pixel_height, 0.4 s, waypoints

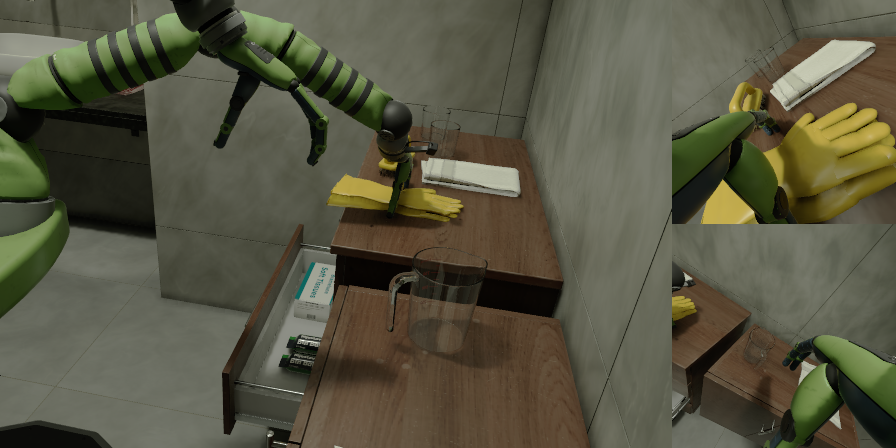R -78 314 803, 0 100 0, 98 0 -18, 118, tips 15 -28 141, 23 110 144, 6 110 144. L 180 595 1233, 0 100 0, -26 0 -97, 118, tips 15 46 130, 23 -129 132, 6 -132 131. Camera 1169, 3 47 88, 100 -7 0

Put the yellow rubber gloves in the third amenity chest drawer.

R265146854 L395201573500500500500t500495504i500509507m500511506
